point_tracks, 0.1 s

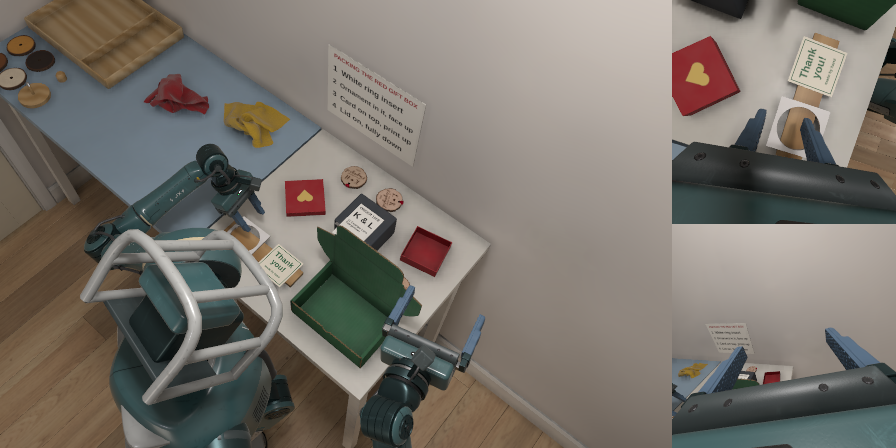R 174 137 1005, 48 -70 52, 87 35 -34, 110. L -210 -14 1569, 35 63 69, -55 73 -39, 49. Base. Camera 2215, 2 -52 -85
0: (411.3, 369.1, 0.942)
1: (405.9, 292.3, 1.027)
2: (480.9, 324.2, 0.983)
10: (229.2, 185.3, 1.486)
11: (243.2, 227.6, 1.555)
12: (259.7, 207.6, 1.582)
base: (0.000, 0.000, 0.000)

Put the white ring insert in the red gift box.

0: (411.3, 369.2, 0.942)
1: (405.8, 292.3, 1.027)
2: (480.9, 324.2, 0.983)
10: (215.0, 184.6, 1.498)
11: (227.3, 228.9, 1.559)
12: (246.2, 211.0, 1.587)
